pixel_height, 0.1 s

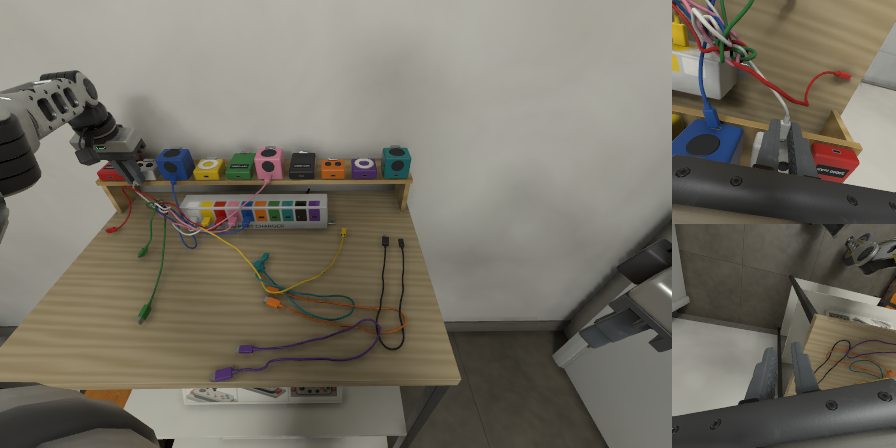R 300 310 166, -8 98 16, -90 0 -44, 19. L -465 375 577, -1 98 20, -100 0 -2, 11. Base. Head 25 42. Camera 504, 0 67 74, 100 0 0

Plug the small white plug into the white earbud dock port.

R601328194500500500500 L134178128504500500489 B500500500
